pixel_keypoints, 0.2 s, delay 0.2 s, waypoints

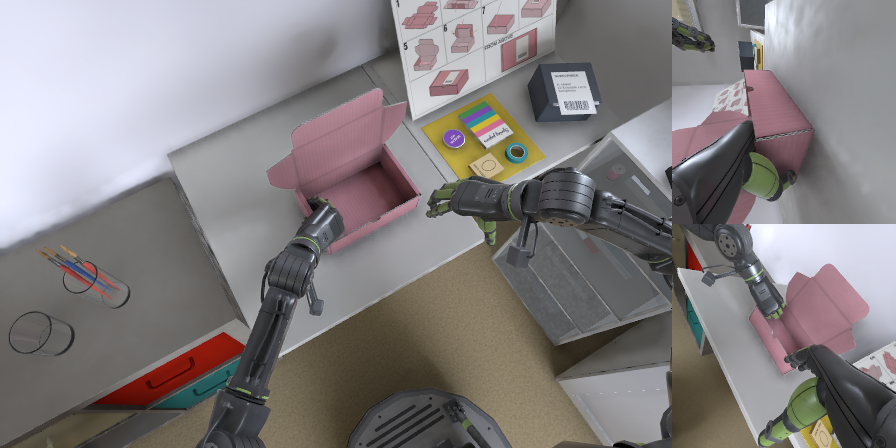R 229 2 832, 3 38 92, -86 -47 22, 96, tips 15 -13 123, 21 106 124, 4 106 125, -13 107 122, -28 104 102. L -47 -12 957, -35 -34 87, -88 44 -18, 4, tips 15 -32 123, 22 -51 125, 4 -51 125, -12 -52 122, -28 -50 110. Base. Camera 903, -2 -38 -92

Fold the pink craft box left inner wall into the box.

R640458500t500500500i500500500m500500500r500500500l500500500 L497520511473492510481486509t503480493i498511495m501505497r500502499l501502499 B500500500
